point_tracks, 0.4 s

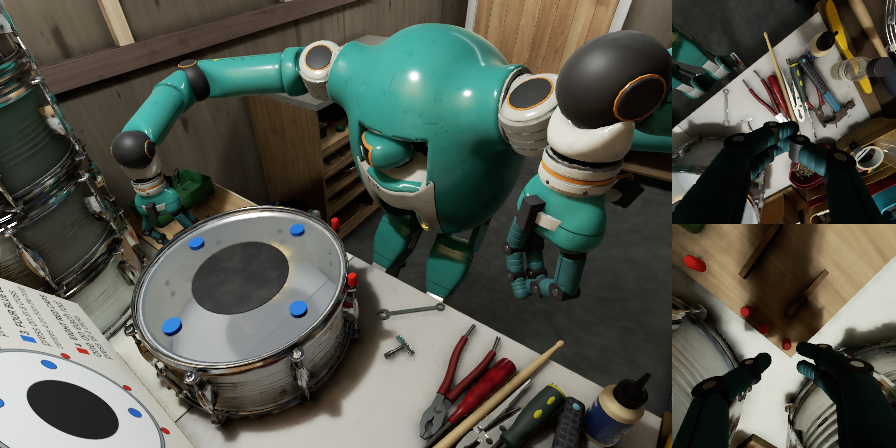R -365 39 855, 8 76 64, 99 -12 2, 27, tips 0 -22 146, 12 21 147, -12 21 147. L 227 74 433, 7 77 63, 20 61 -77, 0, tips 0 -1 139, 12 7 141, -12 0 145. Base. Camera 1378, -7 -77 -64
0: (155.8, 197.8, 0.778)
1: (165.8, 241.3, 0.855)
2: (186.2, 238.8, 0.856)
3: (0.000, -0.022, 0.146)
4: (0.012, 0.021, 0.147)
5: (-0.012, 0.021, 0.147)
10: (562.8, 202.7, 0.358)
11: (535.9, 292.8, 0.425)
12: (525.5, 280.2, 0.441)
13: (0.000, -0.001, 0.139)
14: (0.012, 0.007, 0.141)
15: (-0.012, 0.000, 0.145)
base: (0.000, 0.000, 0.000)

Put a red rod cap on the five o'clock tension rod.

0: (156.9, 199.4, 0.780)
1: (166.6, 242.8, 0.856)
2: (187.0, 240.3, 0.857)
3: (0.000, -0.023, 0.145)
5: (-0.012, 0.022, 0.146)
10: (562.9, 202.9, 0.358)
11: (536.0, 293.0, 0.425)
12: (525.6, 280.3, 0.441)
13: (0.000, 0.007, 0.142)
14: (0.012, -0.006, 0.147)
15: (-0.012, -0.007, 0.148)
